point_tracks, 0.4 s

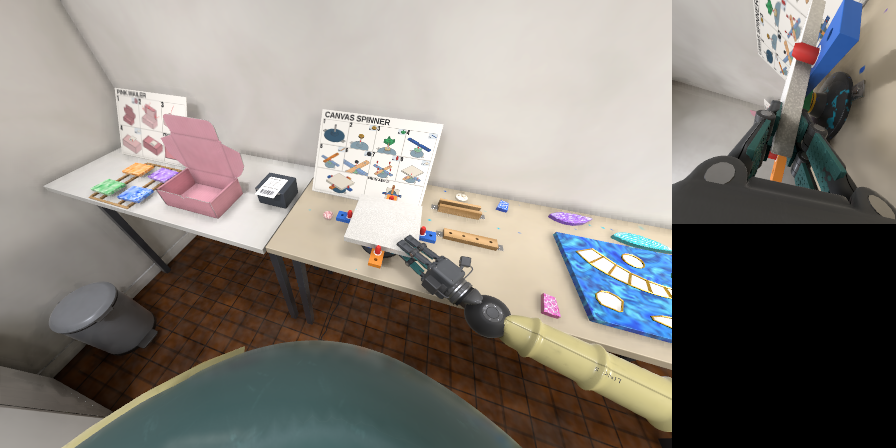R 193 63 624, -59 -59 54, -1 68 73, 18. Base. Camera 576, 0 -69 -72
0: (443.0, 277.9, 0.559)
1: (407.3, 241.7, 0.610)
2: (404.1, 250.1, 0.638)
base: (0.000, 0.000, 0.000)

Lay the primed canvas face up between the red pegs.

0: (442.7, 278.1, 0.559)
1: (408.1, 239.3, 0.602)
2: (402.9, 252.5, 0.646)
